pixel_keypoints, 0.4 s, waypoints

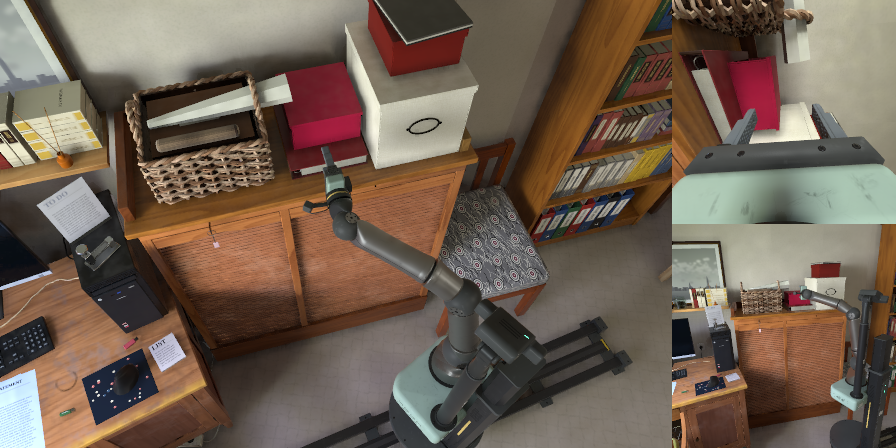R -27 -178 1481, -25 -82 52, -2 -53 -85, 80. Base. Camera 2602, -2 -54 -84

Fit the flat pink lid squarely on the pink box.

done
